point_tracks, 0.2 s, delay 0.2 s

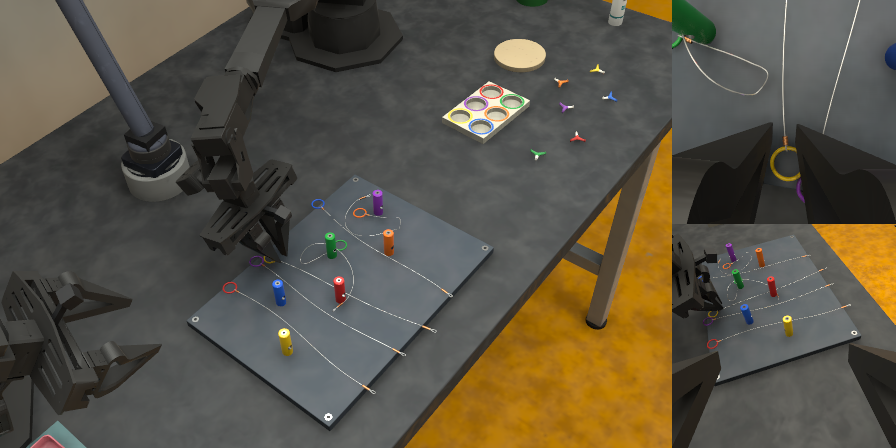R -203 105 785, 69 1 73, 57 61 -55, 66. L -82 39 1076, 31 69 65, -57 68 -46, 12. Camera 819, -7 -69 -72
0: (15.0, 338.6, 0.698)
1: (114.6, 298.9, 0.809)
2: (151.4, 357.5, 0.762)
10: (241.7, 188.4, 0.998)
11: (268.6, 259.6, 1.069)
12: (282.7, 243.2, 1.084)

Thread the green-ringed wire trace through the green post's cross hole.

0: (15.2, 338.6, 0.698)
1: (115.0, 298.9, 0.809)
2: (151.7, 357.5, 0.762)
10: (240.6, 181.3, 0.991)
11: (267.7, 253.4, 1.062)
12: (281.9, 237.1, 1.076)
